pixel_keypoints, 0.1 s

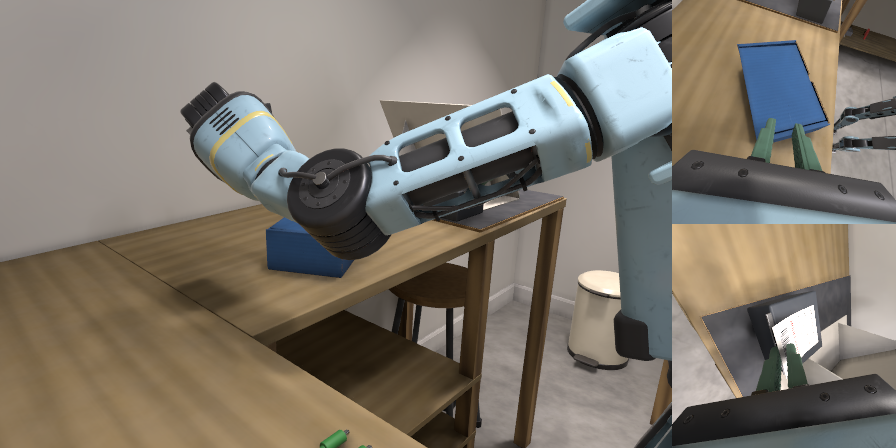R 349 -108 1195, -46 56 69, -50 -80 32, 10. L -91 -47 879, 44 56 70, 74 21 -64, 24. Base. Camera 359, 0 -96 -30

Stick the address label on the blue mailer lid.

R675385501643438502639429500 L410393501 B500500500
